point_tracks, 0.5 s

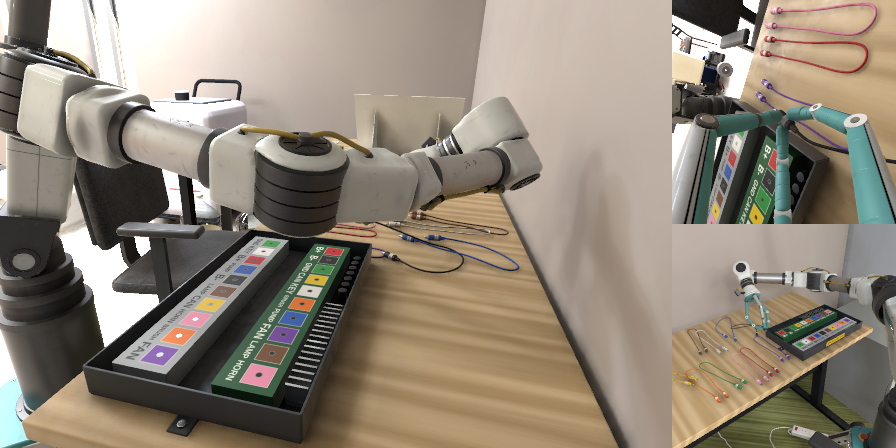R 45 -20 787, -71 46 54, 53 85 -2, 9, tips 0 -9 198, 11 4 199, -11 4 199. Base. Camera 346, 2 -93 -36
0: (406.4, 182.0, 0.722)
1: (353.7, 206.8, 0.787)
2: (361.5, 219.2, 0.786)
3: (0.000, -0.009, 0.198)
4: (0.011, 0.004, 0.199)
5: (-0.011, 0.004, 0.199)
base: (0.000, 0.000, 0.000)

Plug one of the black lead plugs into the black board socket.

0: (387.7, 196.6, 0.722)
1: (330.1, 218.8, 0.765)
2: (335.2, 227.6, 0.768)
3: (0.000, -0.008, 0.198)
4: (0.003, 0.003, 0.197)
5: (-0.003, 0.003, 0.197)
